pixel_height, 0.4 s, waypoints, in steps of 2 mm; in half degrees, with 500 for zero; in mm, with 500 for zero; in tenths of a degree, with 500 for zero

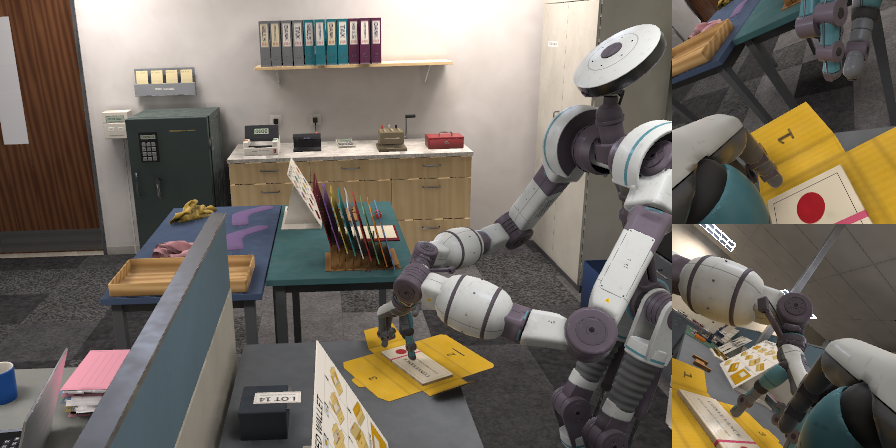R 213 824 1871, -23 72 -66, -23 -69 -68, 15, tips 22 33 153, 23 82 155, 8 54 93. L 145 876 1722, 5 100 -5, 56 -7 -83, 73, tips 22 10 152, 22 -112 157, 9 -54 93. Base. Camera 1714, -1 28 96, 100 3 0

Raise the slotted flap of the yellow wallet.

R456321432500478500502t500500500i500500500m500500500 L422340423518508485510t499503499i500483496m500500499 B500500500
